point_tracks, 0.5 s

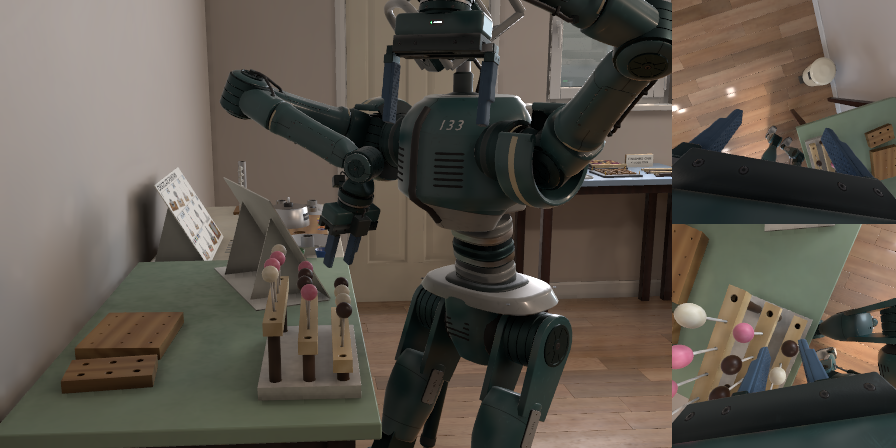R 6 70 1482, -22 87 44, 80 -9 59, 40. L 122 -135 910, -9 100 2, -88 -9 46, 110. Base. Camera 567, -2 -98 -21
0: (351.9, 205.1, 1.430)
1: (325.9, 259.7, 1.464)
2: (349.7, 256.2, 1.500)
10: (443.3, 15.5, 0.907)
11: (385.5, 112.2, 0.939)
12: (485.8, 114.8, 0.880)
base: (0.000, 0.000, 0.000)

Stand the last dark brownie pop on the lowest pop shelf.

0: (331.9, 150.9, 1.377)
1: (308.8, 211.6, 1.404)
2: (333.3, 208.5, 1.441)
